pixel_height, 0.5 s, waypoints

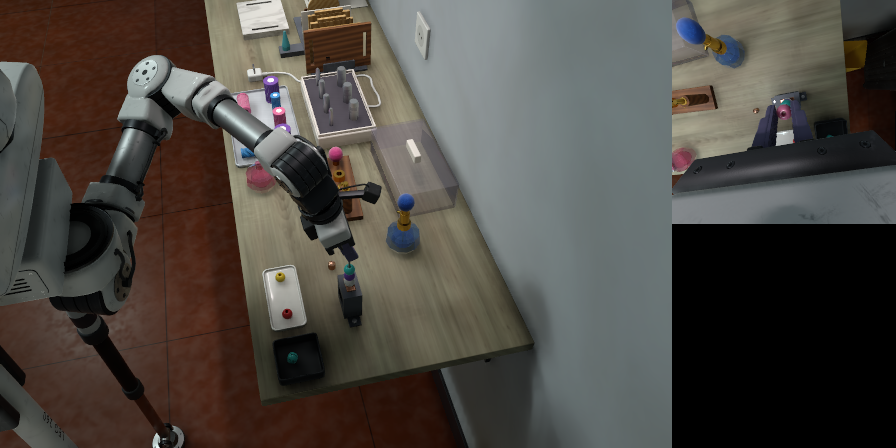R 1 837 667, 31 95 8, 24 1 -97, 20. Camera 1020, -2 76 65, 100 3 0

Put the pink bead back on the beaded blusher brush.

R348249178500500500493
